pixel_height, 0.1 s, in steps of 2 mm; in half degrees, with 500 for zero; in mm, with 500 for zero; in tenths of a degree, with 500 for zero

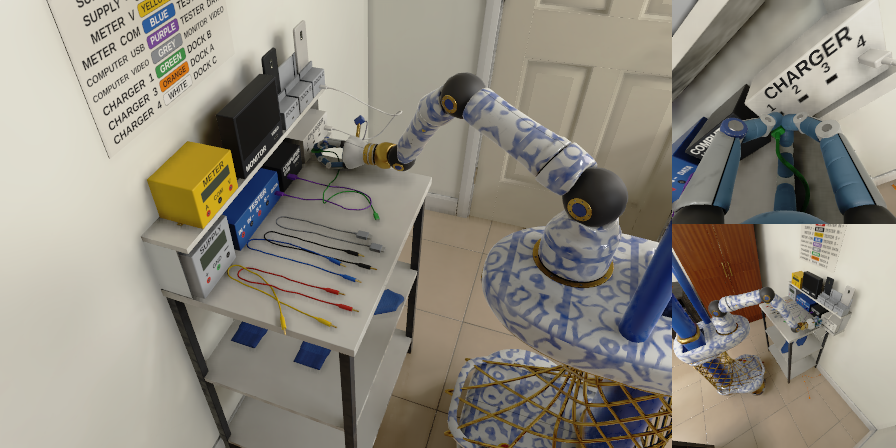R -87 888 1302, -90 13 41, 27 91 30, 1, tips 0 -10 145, 4 2 143, -8 8 145. Base. Camera 1749, -3 67 74, 100 4 0

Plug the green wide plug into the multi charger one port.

R317147430499500501499t500510495i491495494m510491493
